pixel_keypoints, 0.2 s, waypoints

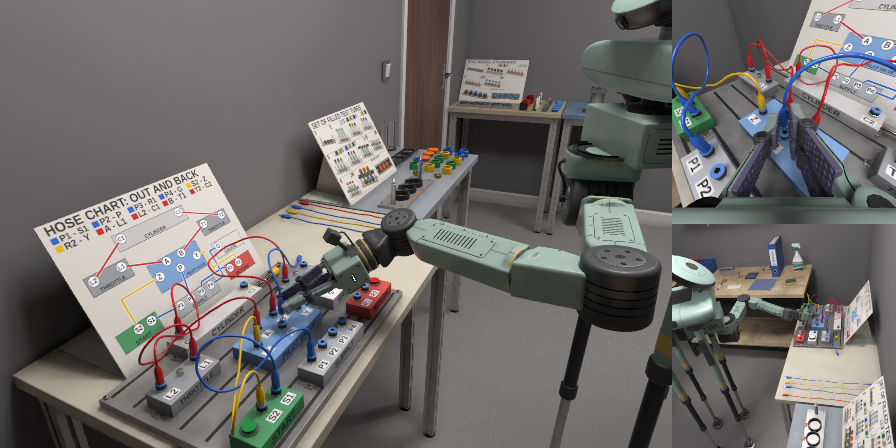R -84 143 878, -85 52 -7, -30 -37 88, 11. Base. Camera 579, -3 -92 -40

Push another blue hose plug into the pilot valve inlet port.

R509567505455623511453615500
